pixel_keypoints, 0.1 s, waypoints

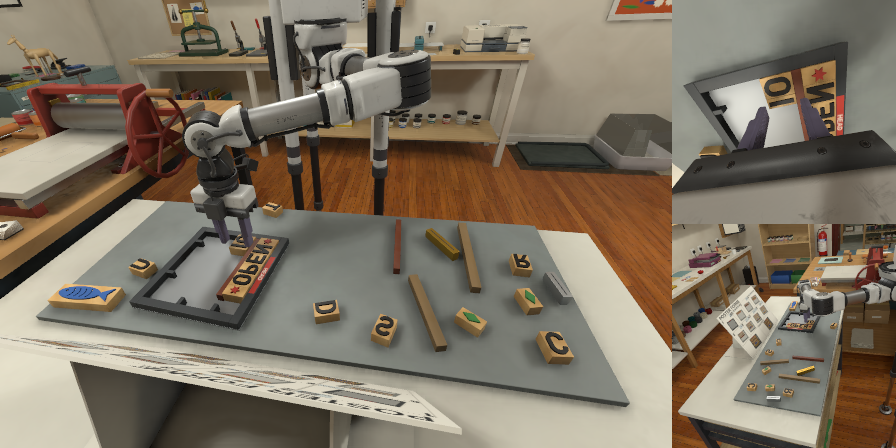R -209 30 665, 4 81 58, 96 12 -23, 45. Base. Camera 469, -4 -81 -59

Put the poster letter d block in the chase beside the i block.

R386434477387509480414515479 B500500500
